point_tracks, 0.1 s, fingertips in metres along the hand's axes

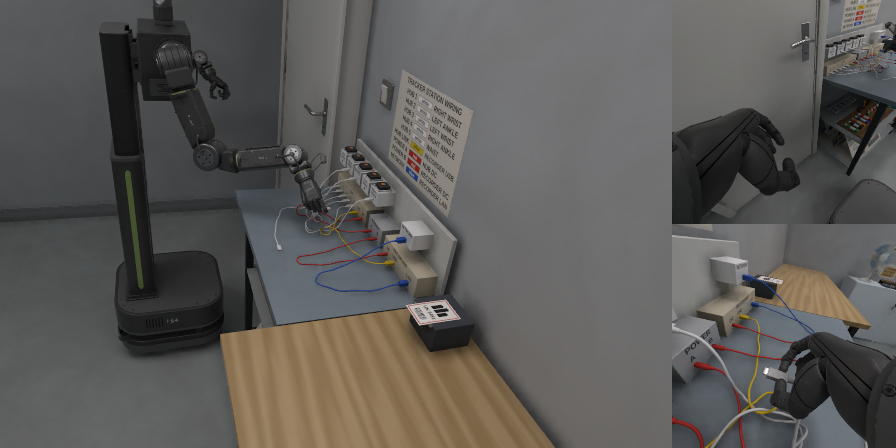R -36 -40 1589, 41 76 50, 11 51 -86, 3, tips 14 27 90, 18 47 92, 6 38 53, -9 37 47, -18 36 42. L -518 -549 2193, -5 100 -4, -99 -6 -10, 11, tips 14 -23 90, 14 -56 91, 5 -36 62, -9 -34 56, -18 -33 50. Base. Camera 843, 10 -86 -49
0: (307.8, 180.6, 1.529)
1: (323.6, 209.0, 1.599)
2: (324.3, 212.4, 1.579)
3 thumb: (0.014, 0.027, 0.090)
4 index: (0.018, 0.047, 0.092)
5 middle: (0.006, 0.038, 0.053)
6 ring: (-0.009, 0.037, 0.047)
7 little: (-0.018, 0.036, 0.042)
10: (220.1, 72.7, 2.197)
11: (214.9, 99.1, 2.191)
12: (221.9, 99.7, 2.194)
13 thumb: (0.014, -0.023, 0.090)
14 index: (0.014, -0.056, 0.091)
15 middle: (0.005, -0.036, 0.062)
16 ring: (-0.009, -0.034, 0.056)
17 little: (-0.018, -0.033, 0.050)
base: (0.000, 0.000, 0.000)

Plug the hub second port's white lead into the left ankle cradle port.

0: (316.1, 171.5, 1.549)
1: (330.8, 199.7, 1.621)
2: (331.9, 202.6, 1.604)
3 thumb: (0.016, 0.038, 0.085)
4 index: (0.018, 0.035, 0.084)
10: (220.1, 72.7, 2.198)
11: (214.9, 99.1, 2.191)
12: (221.9, 99.7, 2.195)
